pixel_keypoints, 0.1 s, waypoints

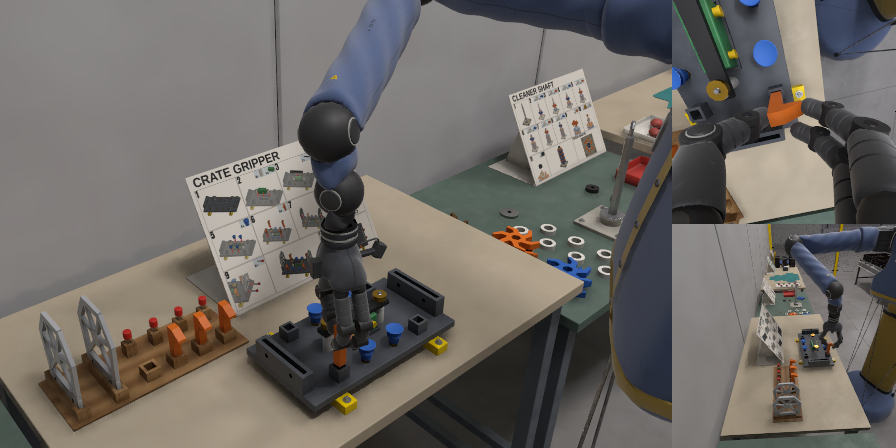R 7 183 1229, 1 89 46, 42 42 -80, 27, tips 0 -26 177, 15 28 178, -15 19 177. Base. Camera 919, 1 -86 -50

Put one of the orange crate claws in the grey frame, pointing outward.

R502574504499656499507671508t500507498i500489497m500500500 B500500500
